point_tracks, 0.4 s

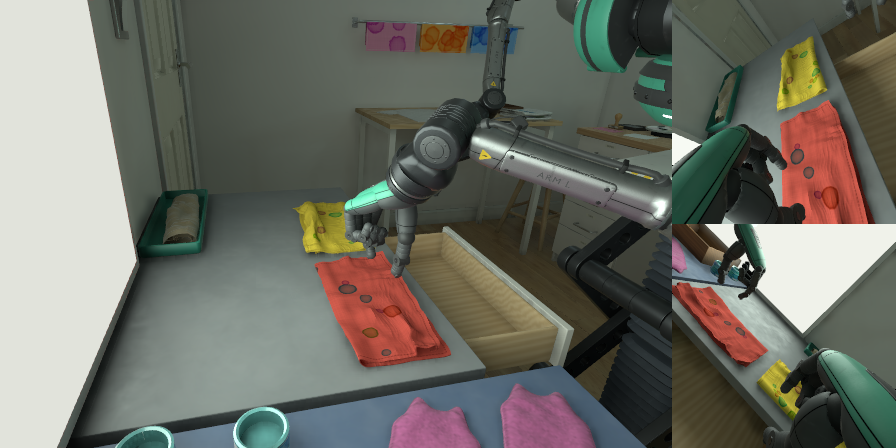R 186 -74 837, -30 92 24, -81 -11 -58, 26, tips 15 18 124, 15 75 125, 6 44 74, -10 40 66, -22 39 59. L 67 49 581, -1 92 39, 53 34 -77, 26, tips 15 -18 125, 15 -75 125, 7 -44 74, -10 -40 66, -21 -39 59. Base. Camera 1089, 2 -92 -39
0: (447.5, 129.2, 0.808)
1: (433.6, 188.5, 0.850)
2: (418.3, 184.8, 0.823)
3: (0.015, 0.018, 0.124)
4: (0.015, 0.075, 0.125)
5: (0.006, 0.044, 0.074)
6: (-0.010, 0.040, 0.066)
7: (-0.022, 0.039, 0.059)
10: (388.1, 175.7, 0.534)
11: (393.1, 264.2, 0.563)
12: (372.7, 251.0, 0.599)
13: (0.015, -0.018, 0.125)
14: (0.015, -0.075, 0.125)
15: (0.007, -0.044, 0.074)
16: (-0.010, -0.040, 0.066)
17: (-0.021, -0.039, 0.059)
base: (0.000, 0.000, 0.000)

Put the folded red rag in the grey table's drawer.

0: (434.9, 124.3, 0.813)
1: (423.9, 183.2, 0.861)
2: (412.3, 182.4, 0.826)
7: (-0.021, 0.040, 0.059)
10: (386.8, 176.5, 0.541)
11: (390.7, 264.3, 0.569)
12: (372.8, 250.5, 0.607)
13: (0.014, -0.019, 0.125)
14: (0.015, -0.076, 0.126)
15: (0.006, -0.044, 0.075)
16: (-0.010, -0.040, 0.065)
